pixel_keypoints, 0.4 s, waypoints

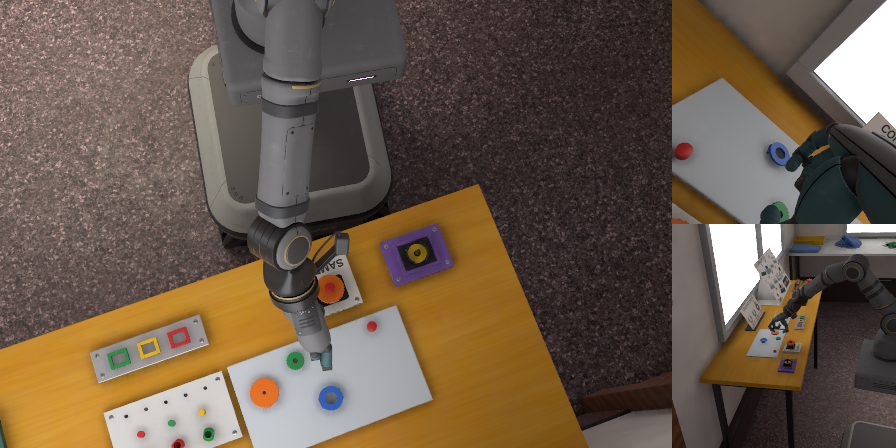R -25 161 1201, 3 24 97, 25 94 -24, 23, tips 13 15 91, 13 64 92, 6 37 62. Camera 1269, 1 -25 -97

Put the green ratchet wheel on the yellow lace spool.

R451691522454679520462726519t499499500i500500500m500500500
